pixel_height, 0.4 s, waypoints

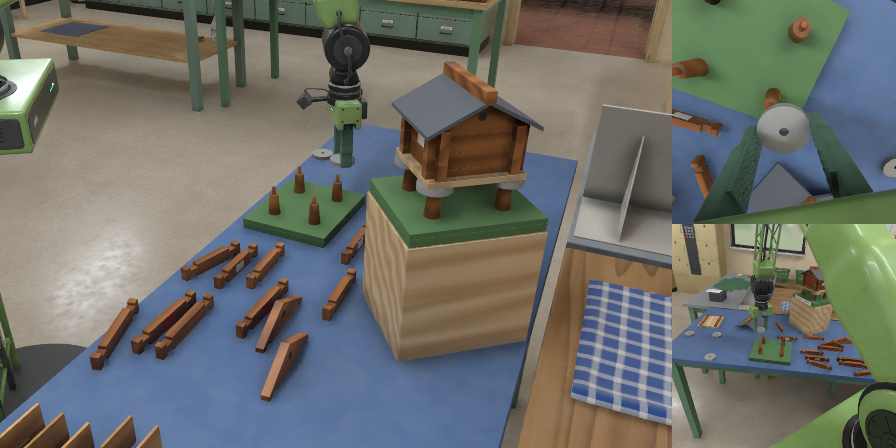R 26 569 1284, 0 100 0, -21 0 98, 49. Base. Camera 676, 1 49 87, 100 -2 0

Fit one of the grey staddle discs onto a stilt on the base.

R337164102500500500490 B500500500
